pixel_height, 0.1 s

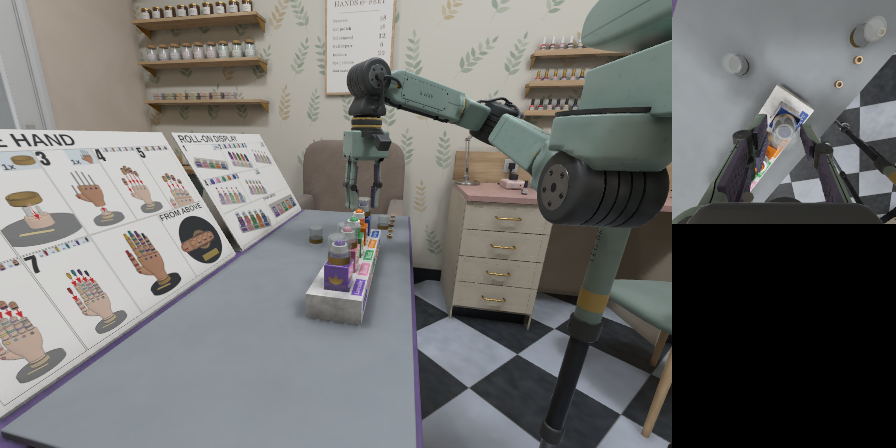R 63 136 653, 0 100 0, 93 0 36, 42. Base. Camera 263, 0 28 96, 100 -1 0

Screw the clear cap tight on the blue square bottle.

R362199127500445500500 B500500500
